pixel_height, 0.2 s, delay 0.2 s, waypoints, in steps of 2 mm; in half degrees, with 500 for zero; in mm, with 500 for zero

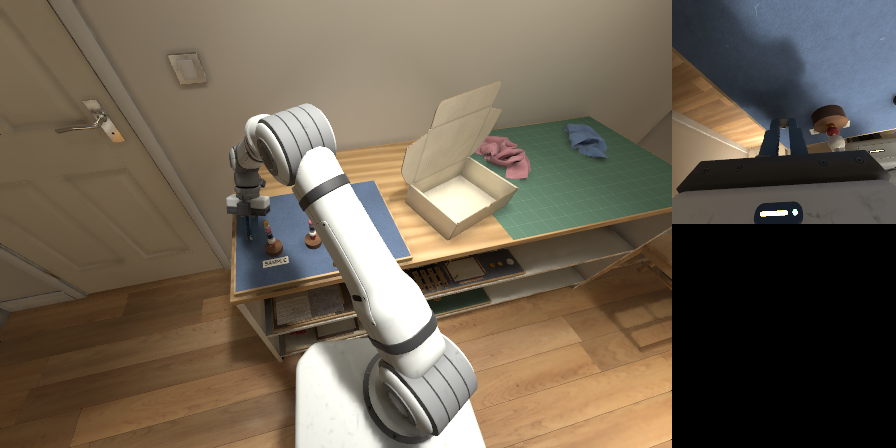R -255 620 466, -4 87 -50, 100 0 -9, 13. Camera 1456, 0 77 64, 100 0 0

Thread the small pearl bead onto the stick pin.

R245218456500499500495
